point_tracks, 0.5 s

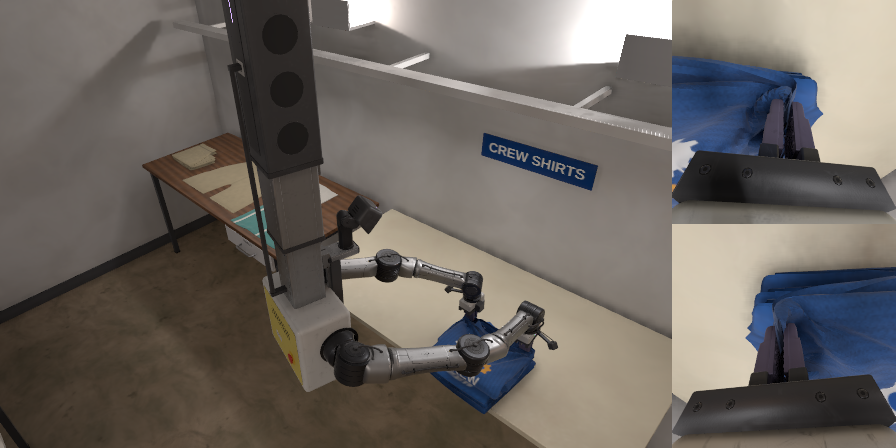R 699 448 1809, 14 78 60, -68 52 -52, 6. L 538 361 1957, 14 78 61, 75 -48 45, 7. Base. Camera 1529, -7 -83 -55
0: (528.0, 323.0, 1.737)
1: (526.5, 342.3, 1.816)
2: (523.2, 346.8, 1.803)
10: (471.1, 292.7, 1.884)
11: (472.3, 311.8, 1.963)
12: (468.1, 315.6, 1.951)
base: (0.000, 0.000, 0.000)

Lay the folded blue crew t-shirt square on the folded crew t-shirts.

0: (528.0, 324.6, 1.739)
1: (525.8, 344.4, 1.817)
2: (522.7, 348.5, 1.804)
10: (471.0, 294.2, 1.887)
11: (471.8, 313.7, 1.965)
12: (467.7, 317.2, 1.953)
